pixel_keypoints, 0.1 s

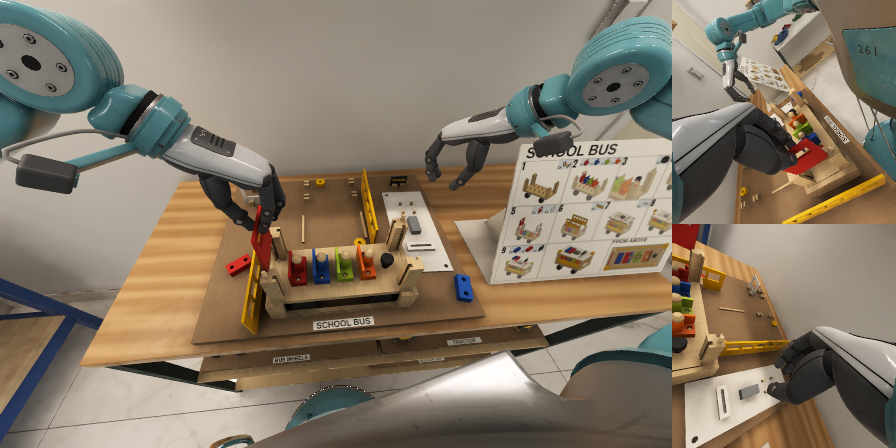R 206 -86 423, 0 64 77, -67 -57 47, 23, tips 15 28 125, 24 66 125, 6 66 125. L -113 -2 324, 2 68 73, -98 15 -11, 2, tips 14 -37 124, 24 -53 125, 6 -55 125. Base. Head -16 50. Camera 483, 0 -64 -77

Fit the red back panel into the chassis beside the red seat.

R637334500619440497596422503t500500500i500500500m500501500 L392382515417498512428495510t501497499i500502499m500501499 B500500500 E501500
